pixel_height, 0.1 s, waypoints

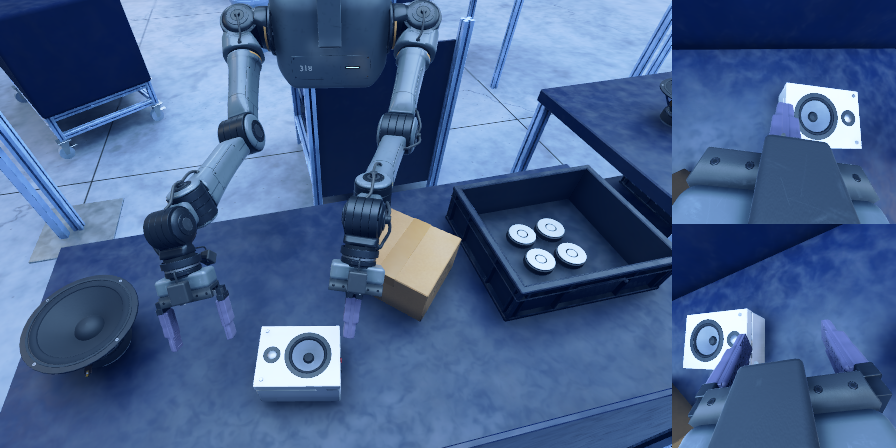R -260 644 319, 22 74 -63, -98 17 -14, 94. L 10 636 326, -15 71 -69, -99 -10 10, 0. Base. Camera 788, -2 73 68, 100 2 0

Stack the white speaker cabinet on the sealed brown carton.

R205340125500501499500 L348333134499500499500 B500500500
